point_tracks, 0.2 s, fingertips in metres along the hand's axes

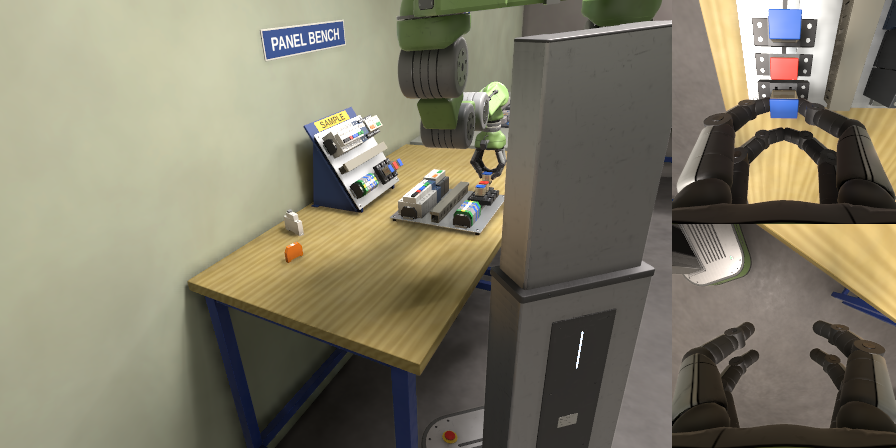R 745 -202 1387, 10 90 42, 5 -43 90, 64, tips 19 -40 146, 18 40 146, -18 40 146, -18 -40 146. L 515 -170 1467, 10 90 42, -82 -16 54, 20, tips 19 18 145, 18 -19 145, -18 -4 140, -18 5 140. Base. Camera 614, -10 -90 -42
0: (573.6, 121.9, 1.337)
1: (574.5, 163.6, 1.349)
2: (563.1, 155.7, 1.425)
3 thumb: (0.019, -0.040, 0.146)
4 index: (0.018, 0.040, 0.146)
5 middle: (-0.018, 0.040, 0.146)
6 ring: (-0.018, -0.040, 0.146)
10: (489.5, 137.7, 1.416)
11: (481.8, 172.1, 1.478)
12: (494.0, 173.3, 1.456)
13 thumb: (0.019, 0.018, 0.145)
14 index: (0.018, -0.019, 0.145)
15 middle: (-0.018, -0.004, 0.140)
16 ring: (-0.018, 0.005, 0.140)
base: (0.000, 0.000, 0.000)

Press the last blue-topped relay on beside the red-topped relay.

0: (573.5, 122.1, 1.337)
1: (574.5, 163.7, 1.350)
2: (563.1, 155.8, 1.426)
6 ring: (-0.018, -0.039, 0.146)
10: (489.8, 140.2, 1.420)
11: (484.3, 174.6, 1.478)
12: (492.0, 175.4, 1.464)
13 thumb: (0.018, -0.024, 0.117)
14 index: (0.018, 0.036, 0.102)
15 middle: (-0.018, 0.034, 0.107)
16 ring: (-0.018, -0.034, 0.107)
